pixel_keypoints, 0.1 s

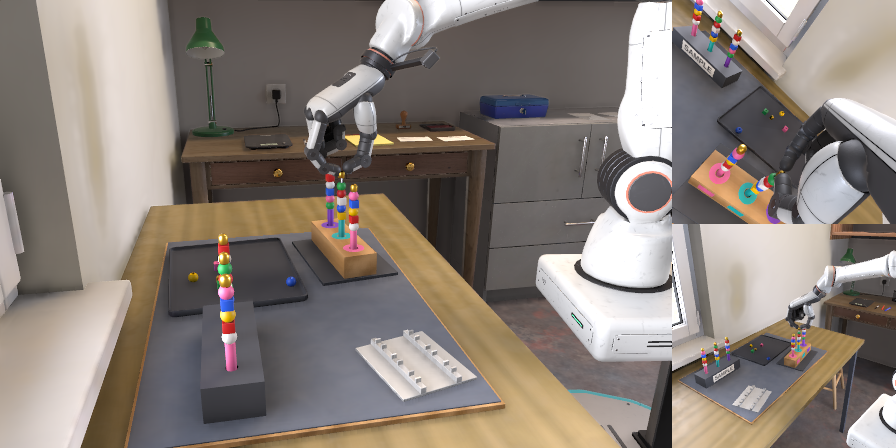R 8 -88 1025, 0 94 33, -92 13 -37, 0, tips 24 52 155, 26 79 157, 10 64 89, -14 61 80, -31 59 73. Base. Camera 427, 0 -94 -33

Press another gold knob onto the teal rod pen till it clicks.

R503328501508428501498430501t501509496i501493496m500500500r500500500l501500500 B500500500
